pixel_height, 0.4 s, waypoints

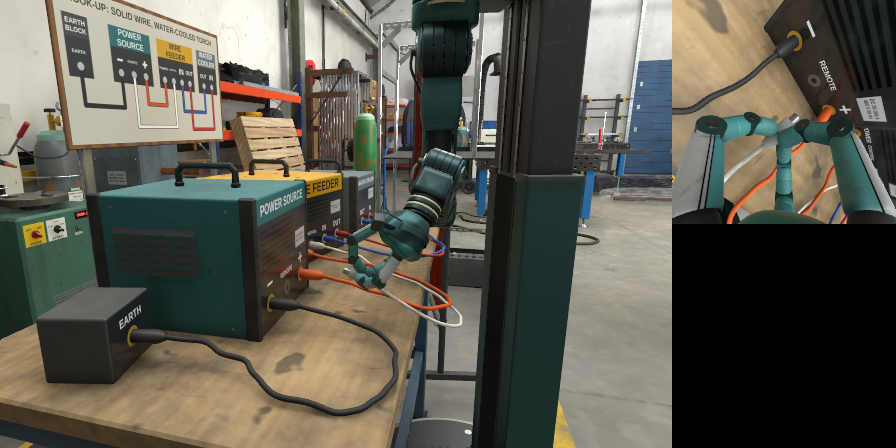R 32 257 732, -69 70 19, -8 -34 94, 7, tips 0 -17 138, 1 1 129, -15 9 138. Base. Camera 344, 0 22 98, 100 1 0

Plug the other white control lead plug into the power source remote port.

R314272081503514511494t500510493i500500500m512493490 B501500500
